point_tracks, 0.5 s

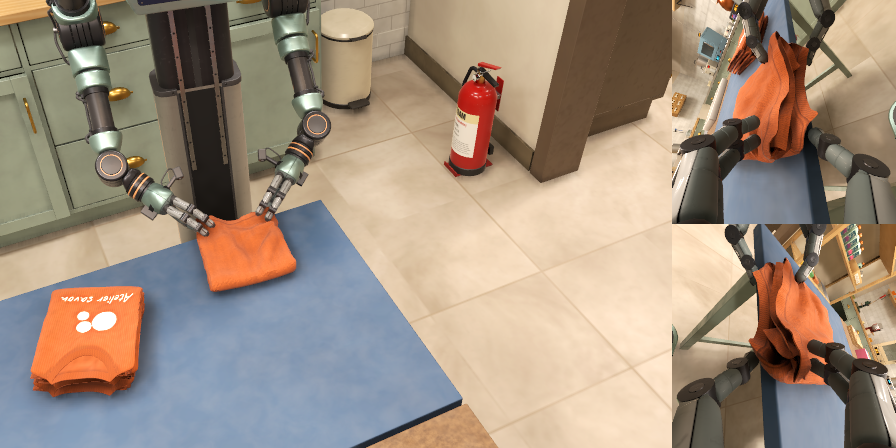R -286 11 1659, 83 55 7, 20 -18 -96, 53, tips 0 -36 146, 12 33 147, -12 34 147. L -161 -21 1695, -47 85 -25, -20 17 96, 52, tips 0 36 146, 12 -34 147, -12 -34 147. Base. Camera 1162, 1 -73 -68
0: (156.7, 197.5, 1.651)
1: (202.9, 231.0, 1.694)
2: (204.0, 225.3, 1.624)
3: (0.000, -0.036, 0.146)
4: (0.012, 0.033, 0.147)
5: (-0.012, 0.034, 0.147)
10: (288.8, 168.9, 1.726)
11: (260.7, 216.6, 1.730)
12: (264.4, 210.5, 1.660)
13: (0.000, 0.036, 0.146)
14: (0.012, -0.034, 0.147)
15: (-0.012, -0.034, 0.147)
base: (0.000, 0.000, 0.000)

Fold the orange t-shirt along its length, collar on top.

0: (156.8, 198.5, 1.656)
1: (203.1, 230.3, 1.680)
2: (203.6, 227.9, 1.650)
3: (0.000, -0.015, 0.142)
4: (0.012, 0.014, 0.144)
5: (-0.012, 0.014, 0.144)
10: (288.6, 169.8, 1.730)
11: (260.8, 217.2, 1.733)
12: (264.3, 211.5, 1.667)
13: (0.000, 0.033, 0.146)
14: (0.012, -0.032, 0.146)
15: (-0.012, -0.032, 0.147)
